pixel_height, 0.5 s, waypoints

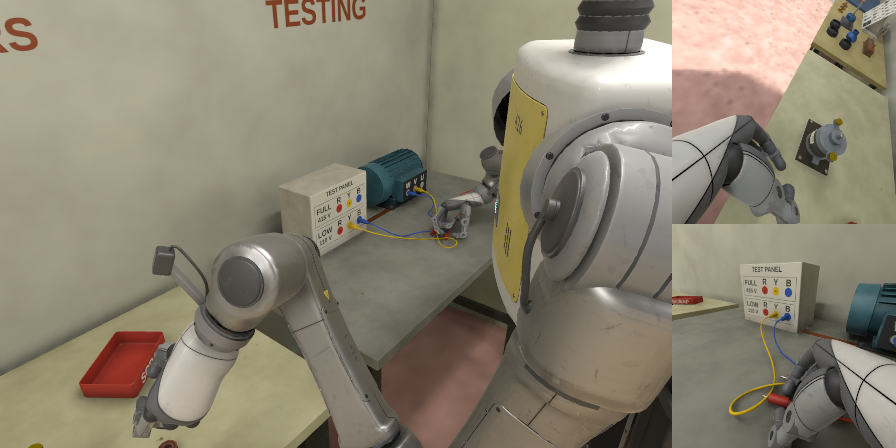R 298 643 1189, -31 82 -48, -91 -11 39, 9, tips 17 33 121, 18 69 123, 7 47 80, -11 43 71. L -246 424 422, -63 57 53, 16 -58 80, 9, tips 17 -33 122, 18 -69 123, 7 -47 80, -11 -44 71. Base. Camera 649, -2 45 90, 100 4 0

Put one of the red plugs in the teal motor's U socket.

R446236005499500497493t501504500i501495500m500500500r500500500 L147387225500500500501t500500500i499500500m500500500r500500500 B500500500
